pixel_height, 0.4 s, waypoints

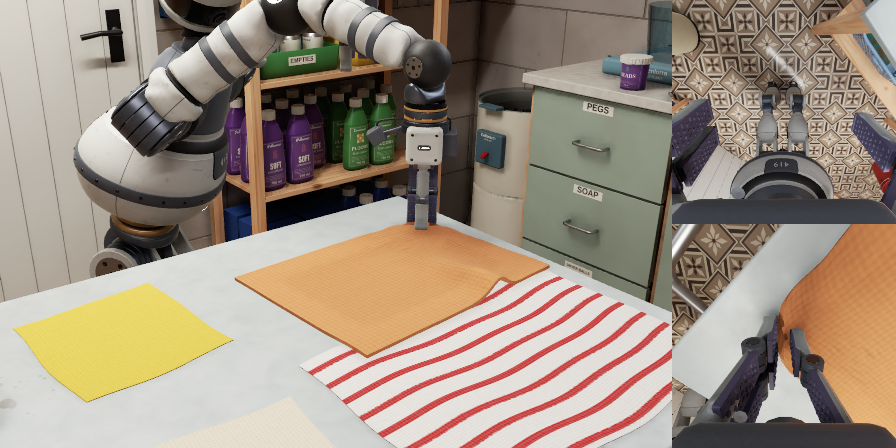R 128 430 1085, 0 100 0, -12 0 -99, 11. L 26 255 1391, 0 100 0, -16 0 -99, 120. Camera 451, 0 38 93, 100 1 0

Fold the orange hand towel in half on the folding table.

R421220017499500500494 L351064196
